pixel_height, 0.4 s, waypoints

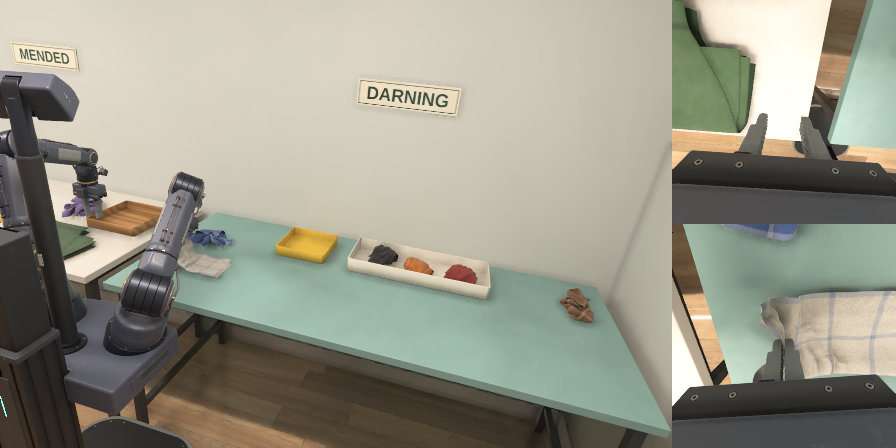R -561 783 1526, -16 99 5, 95 16 -27, 2. L -883 679 1510, 0 100 0, 96 0 -27, 40. Base. Camera 861, 3 40 92, 100 -8 0

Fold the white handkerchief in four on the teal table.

R185239092504500514502 L092213182
